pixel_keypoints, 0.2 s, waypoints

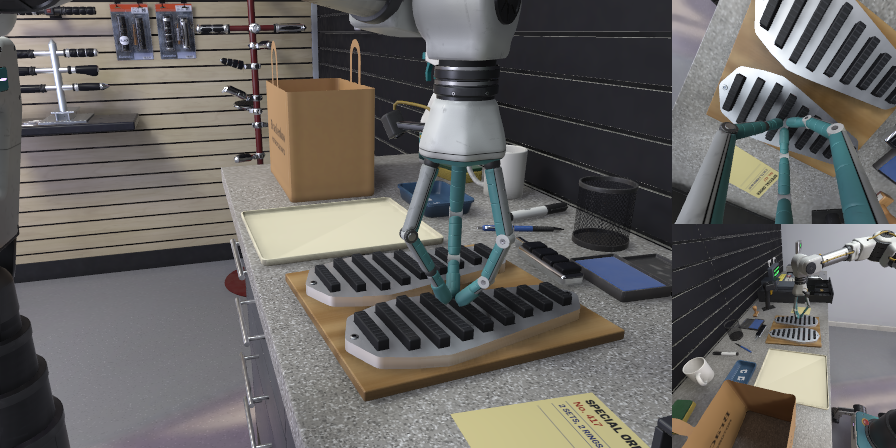R 125 71 595, 1 94 33, 94 -12 32, 6, tips 0 -8 200, 9 6 201, -8 5 201. Base. Camera 323, -1 -94 -33

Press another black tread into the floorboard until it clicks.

R617457505602620506619614504t500501501i499499499m500499499 B500500500
